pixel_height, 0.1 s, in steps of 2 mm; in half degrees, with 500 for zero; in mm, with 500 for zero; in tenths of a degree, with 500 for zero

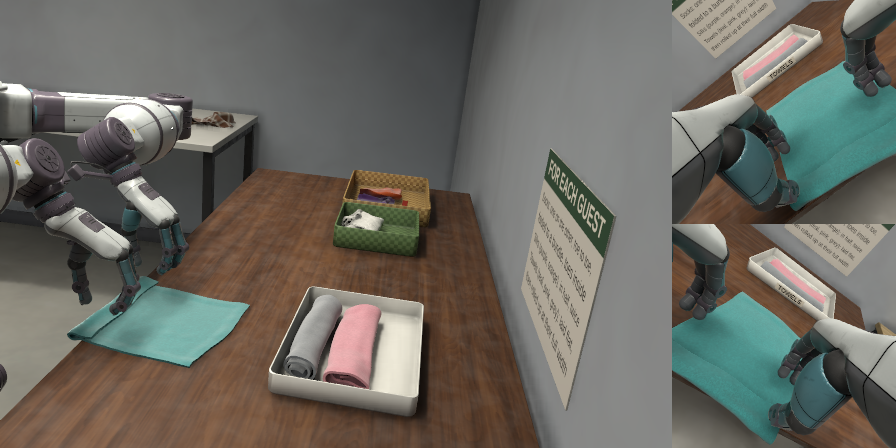R -367 530 1008, -3 100 1, 99 3 -12, 40, tips 21 27 153, 30 88 155, 6 88 155. L -331 531 1184, -3 100 1, -97 -3 25, 40, tips 21 -27 153, 30 -88 154, 6 -88 155. Base. Camera 1402, 3 33 94, 100 -9 0

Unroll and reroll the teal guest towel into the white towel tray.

R103295438500501500501t500500500i500500500m500500500 L151259438500500500501t500500500i500500500m500500500 B500500500
